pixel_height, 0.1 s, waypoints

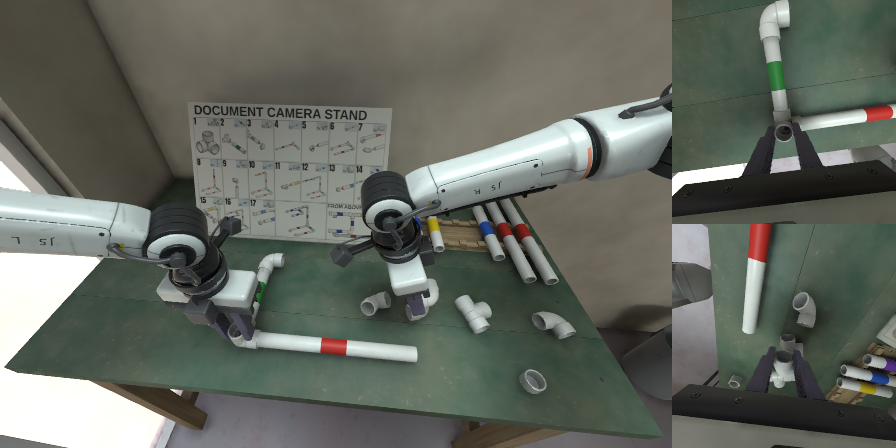R 151 455 265, 34 94 2, -4 -1 100, 32. L -182 483 216, 0 100 1, 100 0 -9, 32. Base. Head -10 44. Camera 536, 0 69 72, 100 0 0

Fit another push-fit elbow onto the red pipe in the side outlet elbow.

R425323069499498500468 L236329054500500499468 B500500500
